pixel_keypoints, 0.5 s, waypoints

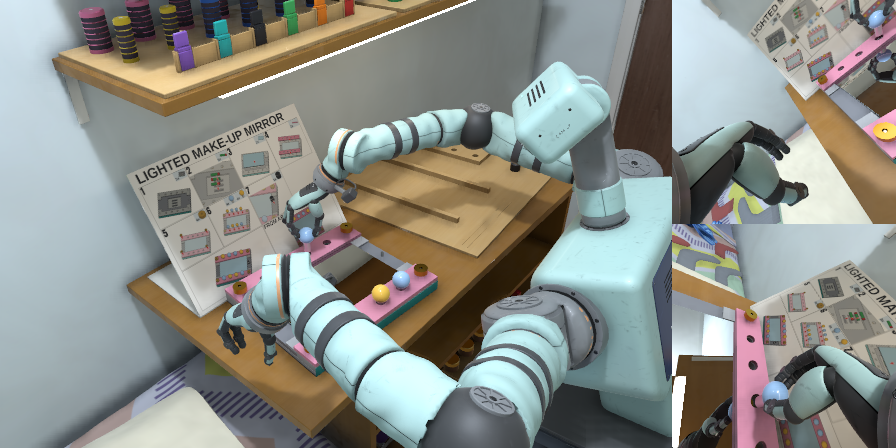R -63 16 1170, 5 83 56, -100 1 6, 23, tips 13 21 104, 18 55 105, 3 57 105. L -121 187 839, 5 83 56, 84 27 -48, 42, tips 12 -12 104, 18 -66 105, 3 -67 105. Base. Camera 754, -5 -83 -56

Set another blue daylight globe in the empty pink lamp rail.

R465452512476525511462526510t501513497i500492498m500495498 L405595500433698502402677499t500499500i500500500m500500500 B500500500
